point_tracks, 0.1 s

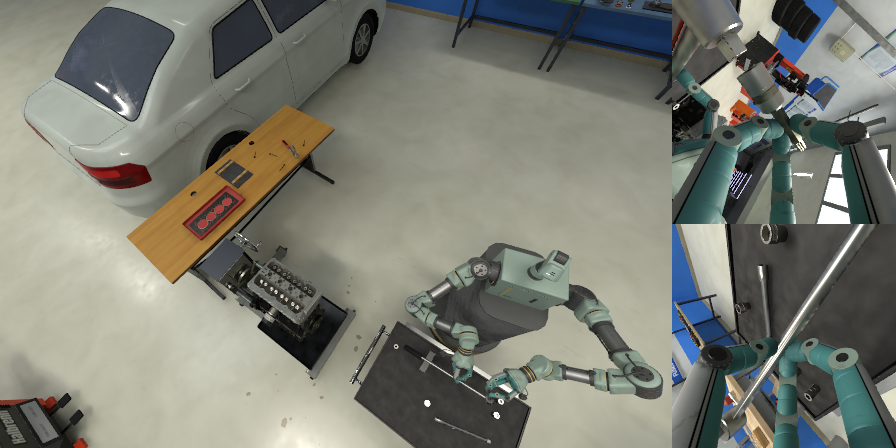R 576 725 1312, -6 96 27, 73 -14 66, 5, tips 0 -15 145, 7 6 143, -2 6 145. L 632 684 1153, -91 41 4, 22 56 -80, 3, tips 0 14 145, 5 -6 143, -4 -6 145. Base. Camera 2515, -9 -49 -87
0: (462.5, 356.4, 1.280)
1: (456.8, 379.1, 1.304)
2: (459.1, 376.4, 1.321)
3: (0.000, -0.015, 0.145)
4: (0.007, 0.006, 0.143)
5: (-0.002, 0.006, 0.145)
10: (515.9, 377.7, 1.148)
11: (490.5, 392.1, 1.143)
12: (486.7, 386.2, 1.162)
13: (0.000, 0.014, 0.145)
14: (0.005, -0.006, 0.143)
15: (-0.004, -0.006, 0.145)
base: (0.000, 0.000, 0.000)

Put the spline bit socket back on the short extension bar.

0: (463.1, 357.3, 1.282)
1: (455.8, 381.3, 1.299)
2: (460.8, 375.1, 1.335)
3: (0.000, 0.016, 0.123)
4: (-0.023, -0.013, 0.115)
5: (0.030, -0.017, 0.108)
10: (516.5, 376.7, 1.142)
11: (493.7, 395.4, 1.125)
12: (484.6, 381.2, 1.169)
13: (0.000, -0.016, 0.124)
14: (-0.026, 0.015, 0.111)
15: (0.028, 0.016, 0.109)
